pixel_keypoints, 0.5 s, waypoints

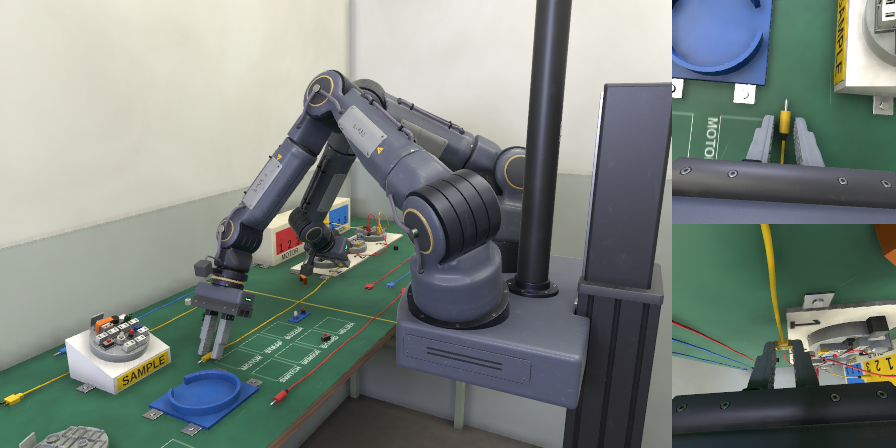R 16 102 1419, 38 46 80, -87 -10 47, 18. L -234 237 992, -21 96 -17, -87 -11 48, 22. Base. Camera 483, -1 -97 -24

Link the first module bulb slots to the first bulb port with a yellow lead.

R487527500508556503502555497 L391594501371686496379689506
